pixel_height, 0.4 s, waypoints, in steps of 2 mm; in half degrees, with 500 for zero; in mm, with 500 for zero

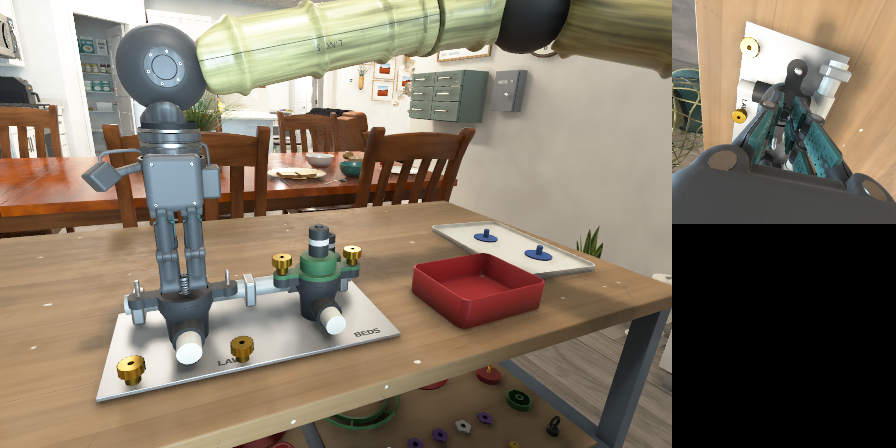R -180 206 422, 0 100 0, -37 0 93, 14. Camera 1105, 1 31 95, 100 -4 0

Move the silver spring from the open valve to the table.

R185252462500500500497
